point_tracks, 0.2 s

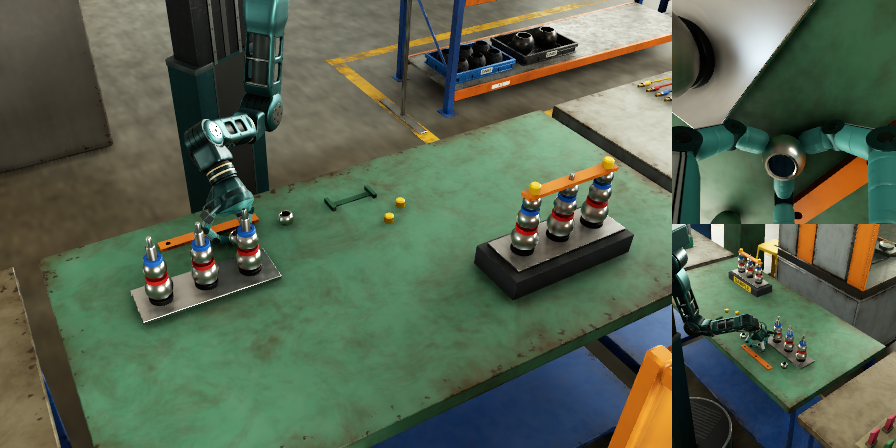R -217 41 1546, 9 85 52, -60 -37 70, 30, tips 0 -23 136, 20 12 135, -20 12 135. Base. Camera 1806, 0 -79 -62
0: (228.2, 194.6, 1.483)
1: (243.0, 246.1, 1.528)
2: (231.6, 237.3, 1.563)
3: (0.000, -0.023, 0.136)
4: (0.020, 0.012, 0.135)
5: (-0.020, 0.012, 0.135)
base: (0.000, 0.000, 0.000)

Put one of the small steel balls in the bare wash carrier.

0: (227.0, 185.9, 1.469)
1: (240.2, 236.9, 1.519)
2: (232.1, 230.8, 1.544)
3: (0.000, -0.018, 0.133)
4: (0.013, 0.008, 0.131)
5: (-0.014, 0.008, 0.132)
